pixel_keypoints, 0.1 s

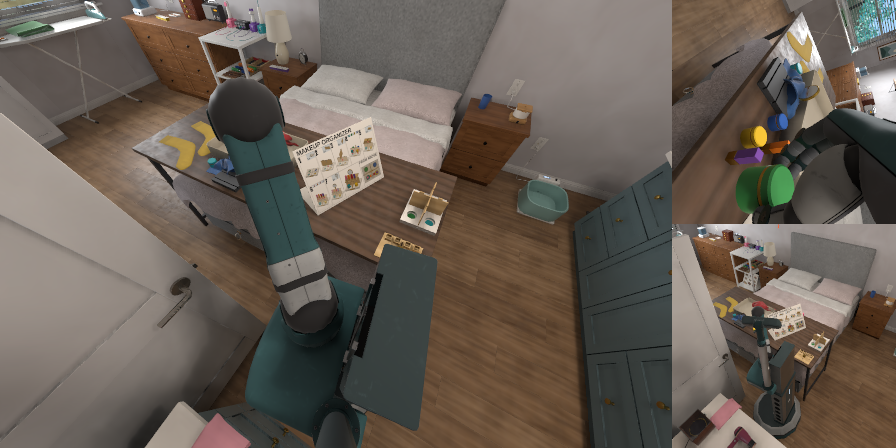R -247 -133 898, 26 27 93, -77 -52 37, 38, tips 15 19 125, 21 72 125, 4 72 126. Base. Head -70 55. Camera 1648, 0 -58 -82

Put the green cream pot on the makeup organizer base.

R419429501441453504434445498t501510499i500494499m500497499 B482500514 E501500
